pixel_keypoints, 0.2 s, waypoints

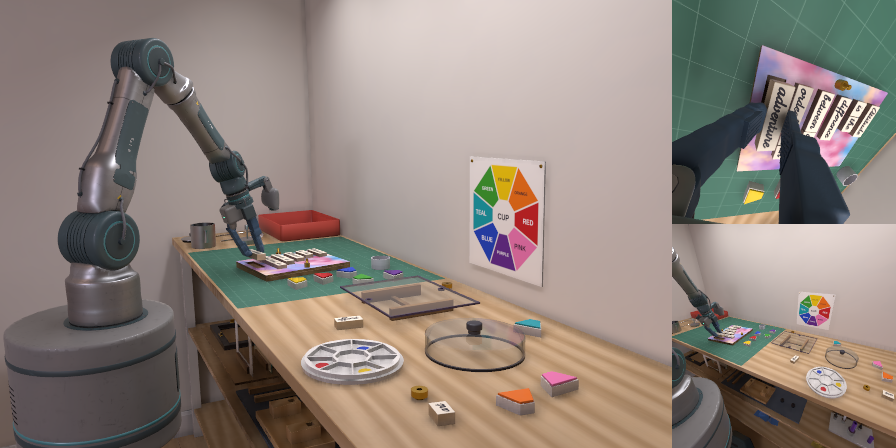R -221 70 1757, 30 91 29, 81 -41 43, 24. Base. Camera 414, -3 -99 -16

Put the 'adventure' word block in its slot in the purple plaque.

R407482500416543501427535499 B500500500
